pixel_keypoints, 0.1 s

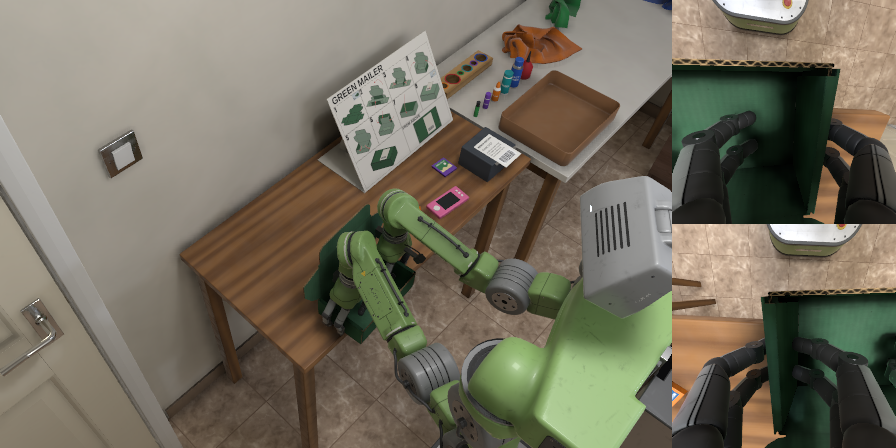R 141 115 1651, 0 60 80, -64 62 -46, 16, tips 18 -16 146, 18 16 142, -18 16 142, -18 -16 146. L 23 228 1571, -9 68 72, -64 52 -57, 61, tips 18 38 146, 18 -39 147, -18 -39 147, -18 38 146. Base. Camera 2182, 0 -61 -79

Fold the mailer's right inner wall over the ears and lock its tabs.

R556526503556561501552568506t500521490i500476491m500475490r500530483 L514590496498649496517623494i500503501m500500500r500500500 B500500500
